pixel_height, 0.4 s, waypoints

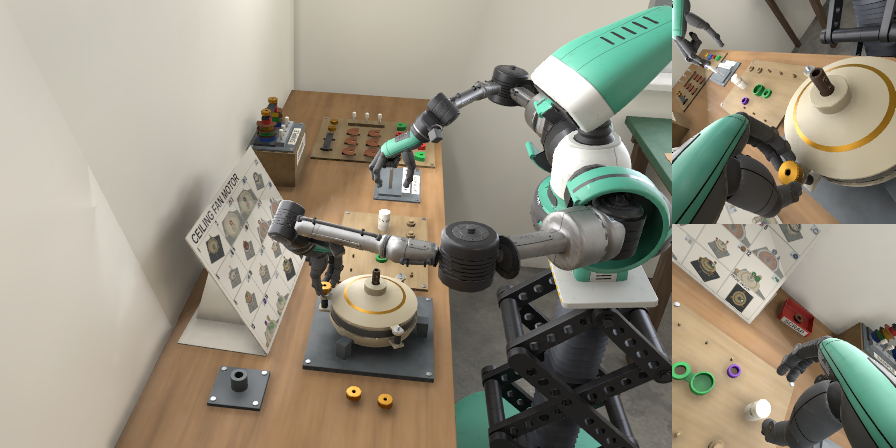R 167 775 1482, 0 100 0, -100 0 10, 51, tips 15 14 124, 23 80 125, 6 80 125, -10 40 66, -22 39 60. L 3 821 1106, 0 100 0, -58 0 -82, 19, tips 16 -28 124, 23 -63 126, 6 -61 125, -11 -43 55, -22 -42 51. Base. Camera 926, 2 52 85, 100 -3 0

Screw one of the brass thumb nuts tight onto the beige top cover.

R392181151500500500499t500501500i500500500m500499500r500500500l500500500 L325282108499539500485t502481495i499511496m501504498r500500500l501500500 B500500500
